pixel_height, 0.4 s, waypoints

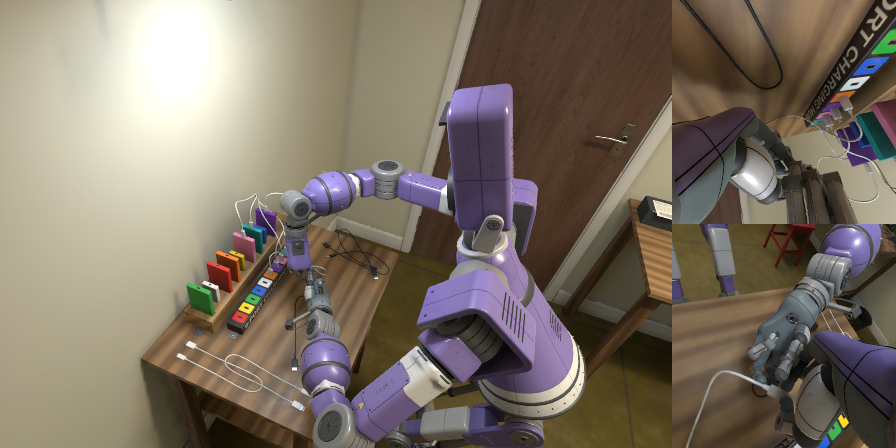R -28 927 833, -5 95 31, 17 32 -93, 1, tips 14 34 107, 19 55 108, 6 45 62, -10 43 56. L -4 921 824, -23 -41 88, -15 -88 -45, 12, tips 13 -32 125, 24 -58 126, 6 -60 127, -10 -40 66. Base. Camera 1049, 5 66 75, 100 -8 0

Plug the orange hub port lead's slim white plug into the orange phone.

R301269121500499500499t503513492i503489493m500500500r500499501 L308270128500500500489t502492500i500501499m500503499r500500500 B500500500
